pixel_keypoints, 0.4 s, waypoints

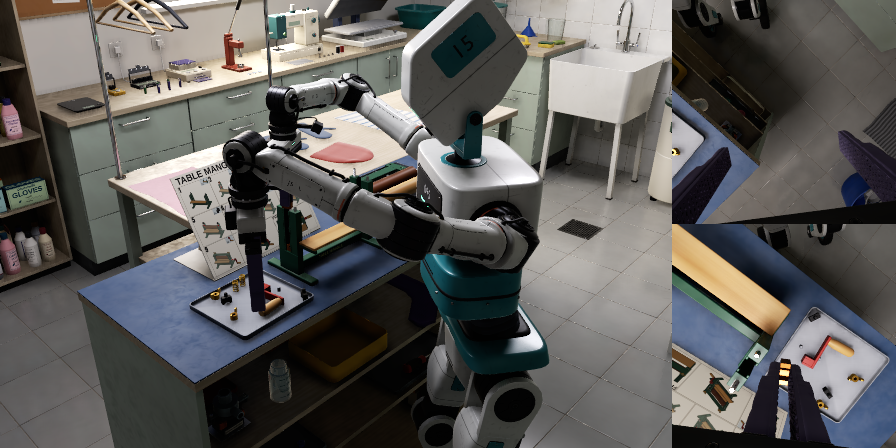R -125 -61 1665, 1 90 44, -28 42 -86, 11. L -146 111 1220, 2 90 44, 14 43 -89, 128. Base. Camera 922, -2 -90 -44

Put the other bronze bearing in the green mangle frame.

R452385495455450492453455497 L416502500 B500500500
